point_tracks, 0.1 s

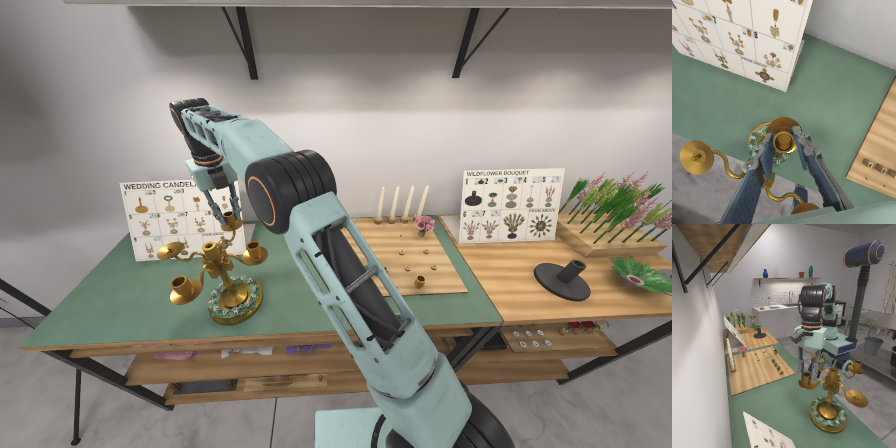R -318 -24 666, -7 72 69, 76 -41 50, 31. Base. Camera 677, 0 -77 -64
0: (215.9, 180.7, 0.583)
1: (219.2, 218.4, 0.654)
2: (236.5, 211.6, 0.679)
base: (0.000, 0.000, 0.000)

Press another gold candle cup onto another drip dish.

0: (215.7, 180.6, 0.582)
1: (216.0, 219.5, 0.648)
2: (239.1, 210.5, 0.682)
